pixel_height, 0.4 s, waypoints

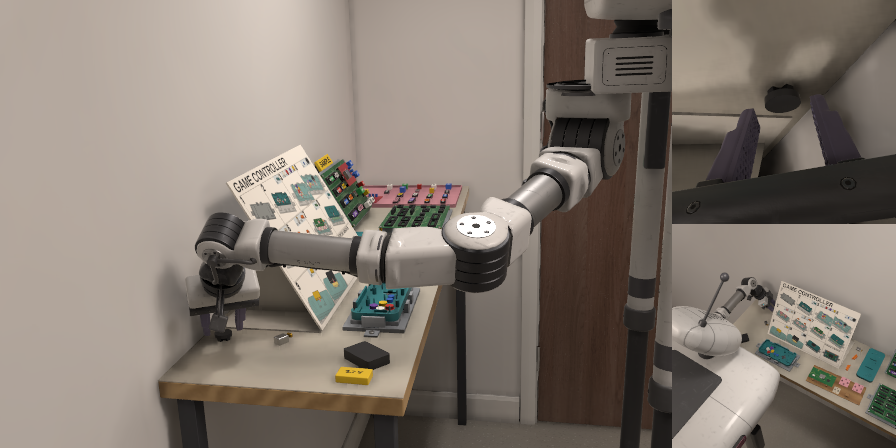R -218 453 1111, -16 81 56, -96 0 -28, 44. Base. Camera 483, -1 25 97, 100 6 0

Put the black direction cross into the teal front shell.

R222329020500500500481 B500500500
